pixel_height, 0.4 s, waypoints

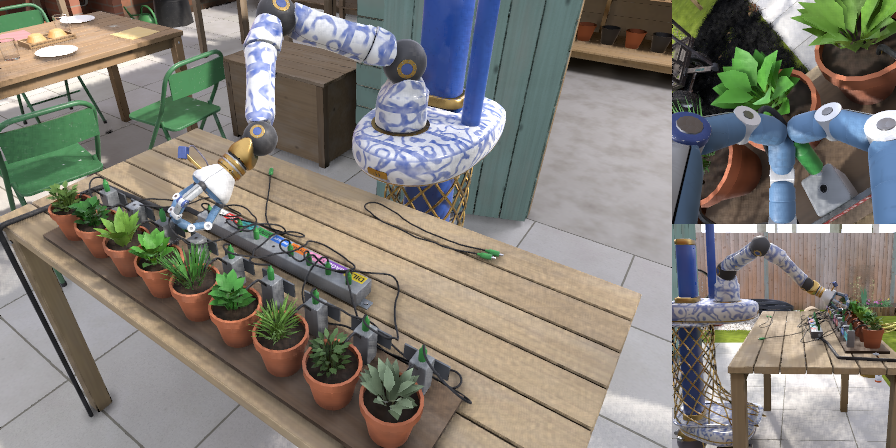R -336 595 835, -67 47 -58, -2 77 64, 1, tips 0 -7 133, 10 6 133, -7 3 132. Base. Camera 736, -1 58 81, 100 1 0

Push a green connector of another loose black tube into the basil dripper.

R179223135500500500499t500503498i495497497m504499498 B500500500
